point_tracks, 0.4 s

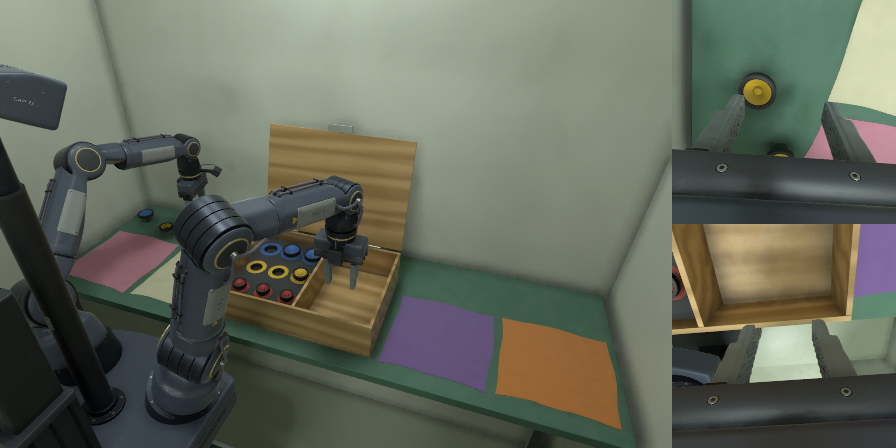R 11 129 1011, 0 84 54, 94 18 -28, 48. L -455 -47 1448, 0 84 54, -19 53 -83, 68. Base. Camera 846, 0 -84 -54
0: (340.2, 236.2, 0.946)
1: (326.0, 276.1, 1.020)
2: (353.8, 282.5, 1.001)
10: (190.4, 176.0, 1.383)
11: (190.7, 215.7, 1.412)
12: (202.7, 202.2, 1.484)
base: (0.000, 0.000, 0.000)

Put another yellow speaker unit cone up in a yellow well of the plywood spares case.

0: (340.2, 236.2, 0.946)
1: (326.0, 276.1, 1.020)
2: (353.9, 282.4, 1.001)
10: (193.7, 188.0, 1.442)
11: (194.3, 225.8, 1.470)
12: (205.1, 212.3, 1.543)
